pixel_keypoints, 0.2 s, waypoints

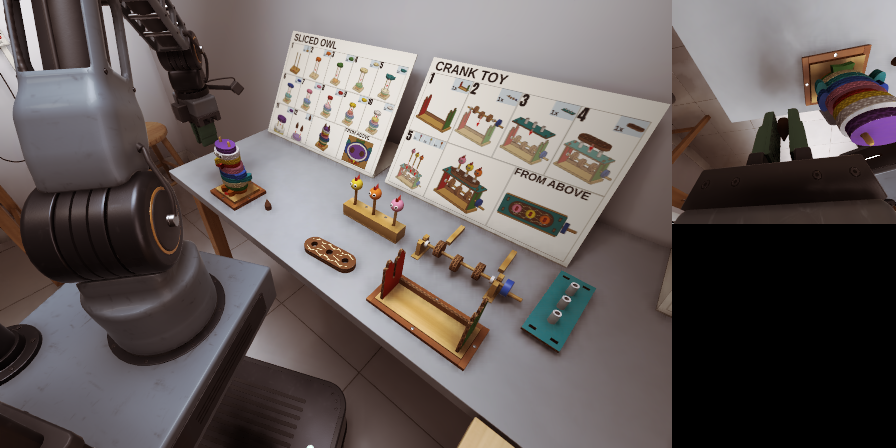R -309 -207 777, 2 74 67, 73 44 -52, 14. Base. Camera 1227, -2 -75 -67

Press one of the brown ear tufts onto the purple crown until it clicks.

R359266437372349439377353447 B500500500
